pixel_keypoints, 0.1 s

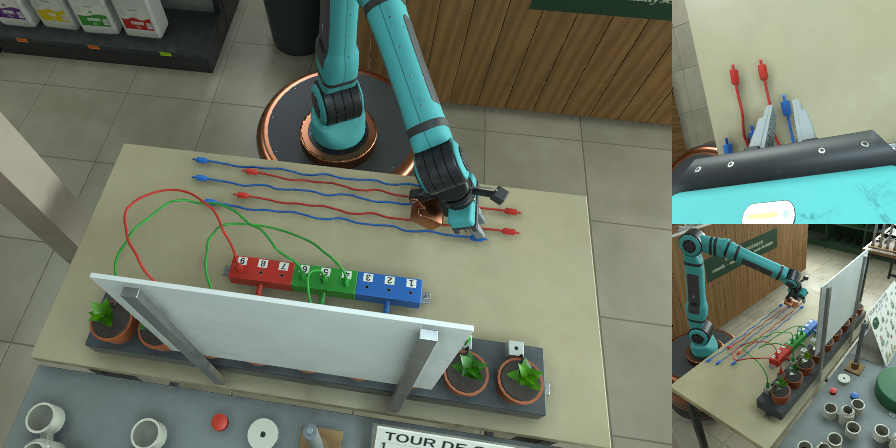R 306 5 1091, 51 49 71, -17 86 -48, 25. Camera 1023, -2 -48 -87

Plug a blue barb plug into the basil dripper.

R622460505641491504640518504
